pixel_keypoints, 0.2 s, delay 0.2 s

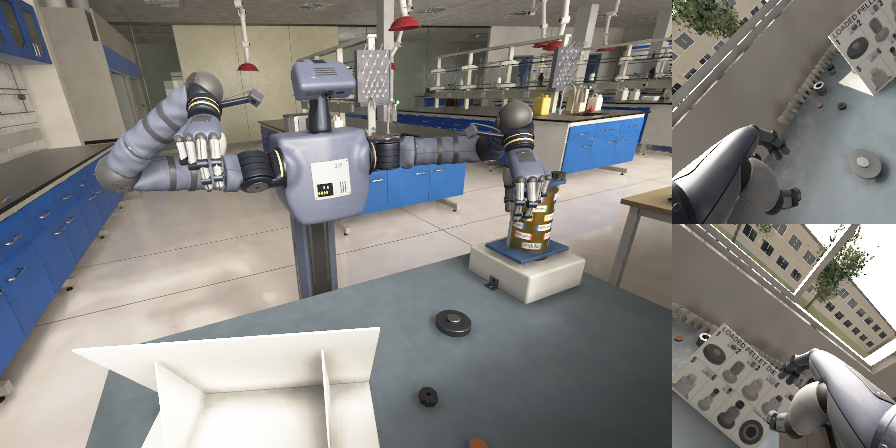R -218 -75 609, 10 99 12, 17 10 -98, 46, tips 15 16 125, 24 78 126, 6 78 125, -10 40 66, -22 39 60. L 402 -30 748, 5 94 35, 9 -35 93, 47, tips 15 -16 125, 24 -78 125, 6 -78 125, -10 -40 66, -22 -40 59. Base. Camera 574, -5 -93 -38

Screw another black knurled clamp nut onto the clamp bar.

R371338500384438504377437495t500500500i500500500m500500500r500500500l500500500 L664431425650506432665525425t500500500i500500500m500500500r500500500l500500500 B500500500
